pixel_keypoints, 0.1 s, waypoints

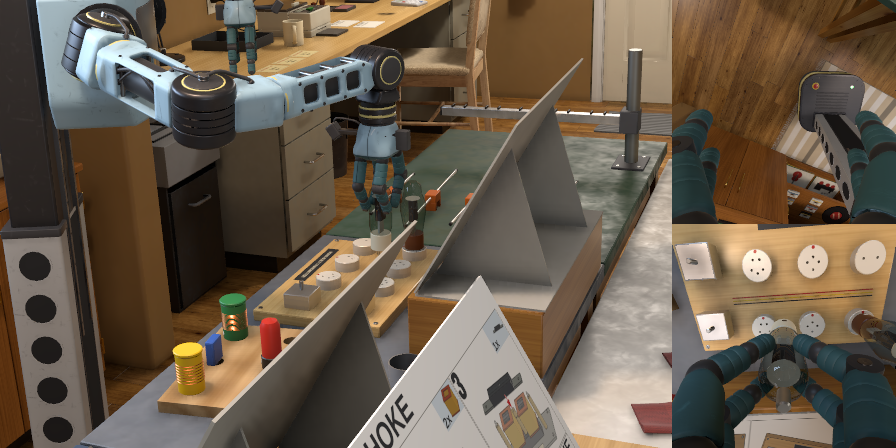R 72 -37 1796, 4 94 34, 45 -32 83, 13, tips 19 -14 131, 19 15 131, -19 14 131, -19 -15 131. L -194 -339 2315, 5 94 34, 4 34 -94, 112, tips 19 66 131, 19 -66 131, -19 -66 131, -19 66 131. Base. Camera 754, -5 -94 -34

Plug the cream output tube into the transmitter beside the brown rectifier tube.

R552359517552466520557461514t499511496i500481491m500482492r500517493 L401174499404270499408251499 B500500500
